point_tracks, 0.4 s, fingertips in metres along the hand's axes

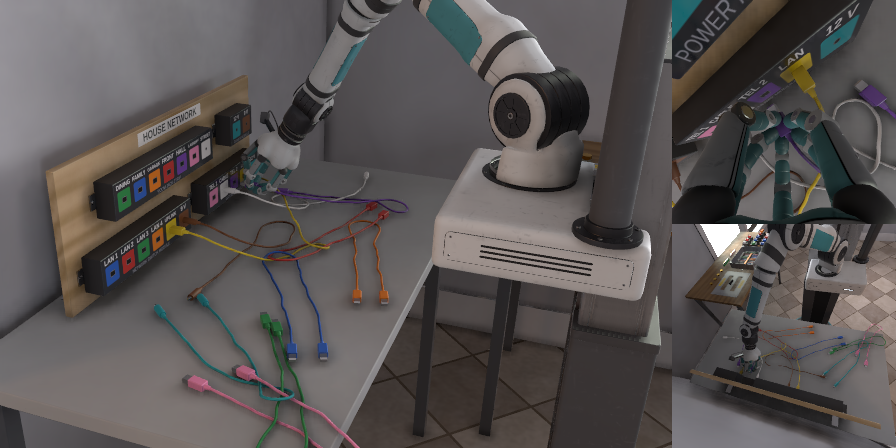R -184 -91 1735, -54 67 52, 77 64 -2, 17, tips 0 -20 145, 13 -5 146, 9 12 145, -11 10 145, -12 -4 146. Base. Camera 707, 3 -91 -41
0: (281.0, 145.3, 1.673)
1: (248.5, 178.0, 1.736)
2: (260.8, 188.2, 1.735)
3 thumb: (0.000, -0.020, 0.145)
4 index: (0.013, -0.005, 0.146)
5 middle: (0.009, 0.012, 0.145)
6 ring: (-0.011, 0.010, 0.145)
7 little: (-0.012, -0.004, 0.146)
base: (0.000, 0.000, 0.000)

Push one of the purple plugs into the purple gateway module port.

0: (278.7, 144.8, 1.676)
1: (245.2, 177.0, 1.737)
2: (259.2, 188.5, 1.737)
3 thumb: (0.000, 0.008, 0.125)
4 index: (-0.026, 0.009, 0.109)
5 middle: (-0.014, -0.019, 0.111)
6 ring: (0.015, -0.019, 0.111)
7 little: (0.027, 0.009, 0.108)
